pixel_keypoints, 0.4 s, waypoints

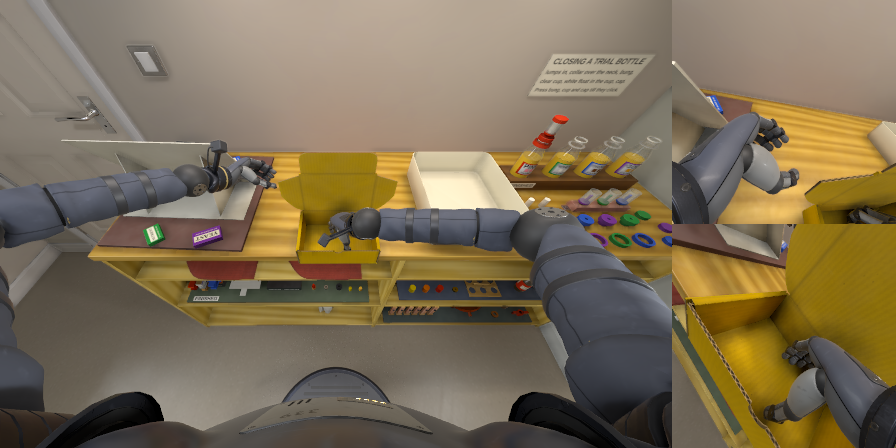R 12 50 730, 0 61 79, -44 -71 55, 78, tips 15 0 124, 21 93 126, 4 92 125, -13 94 121, -28 95 107. L -193 -136 694, 77 26 59, 22 75 -62, 43, tips 15 -18 124, 21 -76 125, 4 -76 125, -13 -77 122, -28 -79 109. Base. Head 0 52. Camera 1460, 0 -62 -78

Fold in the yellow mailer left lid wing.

R504491517511546509496509517t500502500i499500500m502507501r500500501l500501500 L403411515443446510442424517t500500500i500499500m500500500l499500500 B500500500 E500500
